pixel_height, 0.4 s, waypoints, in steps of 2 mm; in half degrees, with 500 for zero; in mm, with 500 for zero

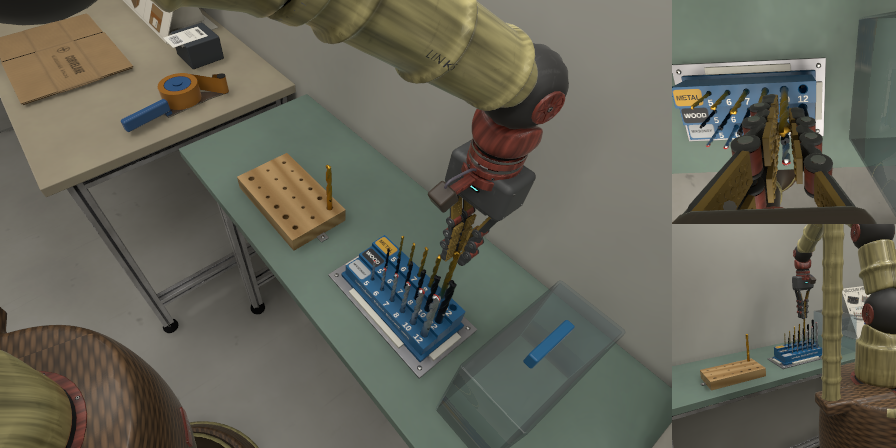R 183 520 377, 0 100 0, 60 0 -80, 8. Camera 1576, -1 77 64, 100 1 0

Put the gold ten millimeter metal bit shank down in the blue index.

R456258516500500500492
